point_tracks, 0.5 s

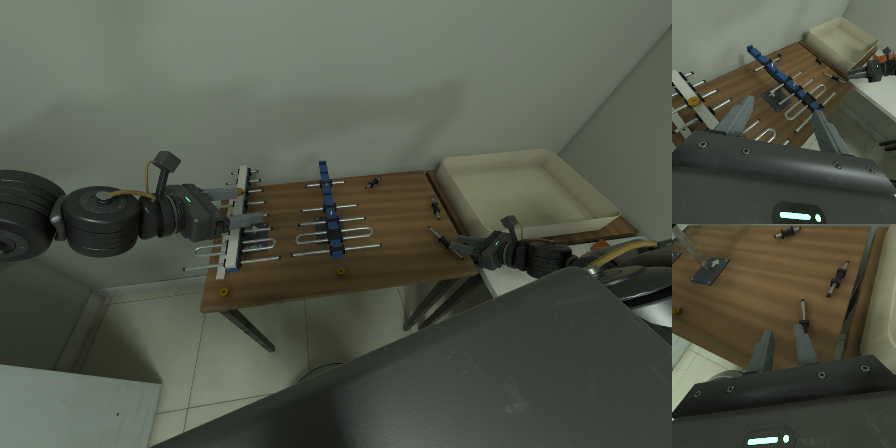R 364 55 708, -51 -13 85, 77 -51 39, 28. L -187 -38 485, 59 -17 79, 72 55 -42, 80. Base. Head -21 53. Camera 684, 0 -61 -80
0: (503.2, 251.1, 0.606)
1: (453.4, 246.0, 0.698)
2: (462.8, 237.3, 0.717)
10: (176.8, 212.3, 0.391)
11: (257.0, 217.9, 0.464)
12: (229.5, 192.1, 0.507)
base: (0.000, 0.000, 0.000)
head: (-0.358, 0.921)

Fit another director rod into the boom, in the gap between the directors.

0: (505.0, 258.7, 0.633)
1: (458.7, 250.2, 0.732)
2: (469.3, 243.2, 0.747)
10: (176.8, 212.2, 0.391)
11: (257.0, 217.8, 0.465)
12: (229.5, 192.0, 0.507)
